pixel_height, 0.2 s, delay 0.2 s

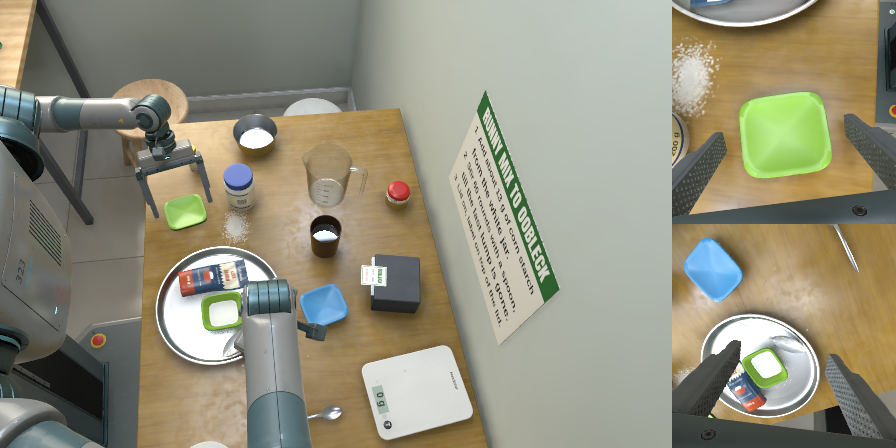R -80 992 329, -9 98 17, -46 11 -88, 92. L -331 1204 737, 16 91 -39, -93 0 -38, 128. Base. Camera 1237, 5 87 50, 100 -6 0

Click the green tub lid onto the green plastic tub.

R264331245500500500500 L183209017500500500501
